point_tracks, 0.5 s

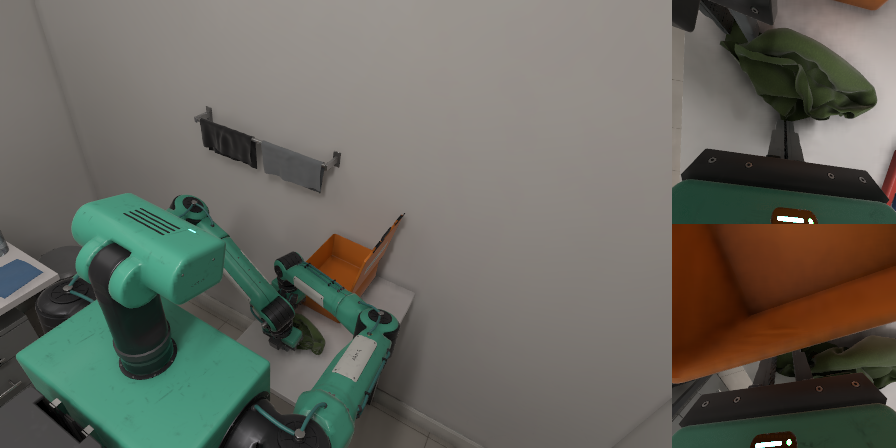R -162 290 1319, -10 78 61, 78 44 -44, 23. L -153 374 1207, 1 65 76, 87 37 -33, 2. Base. Camera 1063, 10 -79 -61
0: (287.6, 284.9, 1.246)
1: (282.0, 306.1, 1.329)
2: (291.3, 313.1, 1.310)
10: (280.4, 327.8, 1.116)
11: (288.0, 346.9, 1.203)
12: (282.2, 343.5, 1.211)
base: (0.000, 0.000, 0.000)

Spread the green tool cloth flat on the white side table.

0: (287.6, 285.4, 1.247)
1: (282.7, 307.1, 1.328)
2: (290.5, 312.9, 1.313)
10: (280.4, 327.8, 1.116)
11: (288.2, 346.9, 1.203)
12: (282.0, 343.4, 1.211)
